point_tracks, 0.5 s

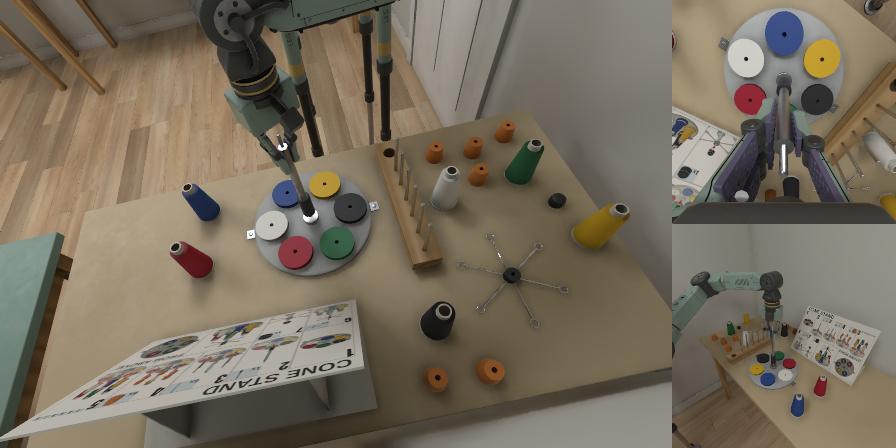R -87 -117 563, 14 48 86, 75 -62 23, 15. Base. Camera 646, -13 -48 -87
0: (262.5, 99.4, 0.459)
1: (277.4, 161.3, 0.559)
2: (293.0, 149.9, 0.567)
base: (0.000, 0.000, 0.000)

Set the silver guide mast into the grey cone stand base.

0: (266.1, 108.3, 0.473)
1: (283.2, 164.7, 0.574)
2: (292.0, 158.3, 0.579)
